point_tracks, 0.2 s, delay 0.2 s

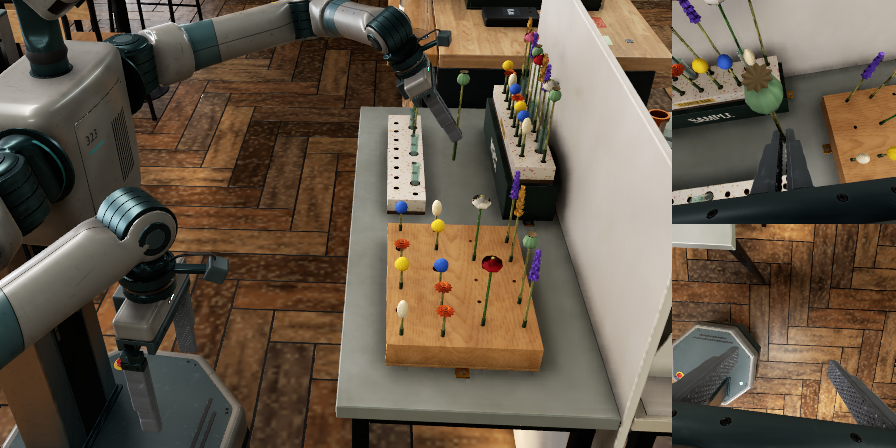R -222 210 978, 1 81 59, -17 58 -80, 128. L 243 -187 1501, 55 70 45, -7 58 -81, 6. Base. Camera 926, -1 -81 -58
0: (155.3, 314.0, 0.907)
1: (187.3, 341.0, 1.037)
2: (148.8, 424.4, 0.919)
10: (424.4, 86.4, 1.447)
11: (453.9, 135.3, 1.491)
12: (453.2, 129.1, 1.512)
base: (0.000, 0.000, 0.000)

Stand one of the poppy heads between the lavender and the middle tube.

0: (155.0, 313.8, 0.908)
1: (187.1, 341.0, 1.037)
2: (148.5, 424.2, 0.919)
10: (404.5, 59.4, 1.559)
11: (431.8, 106.0, 1.603)
12: (431.4, 100.3, 1.625)
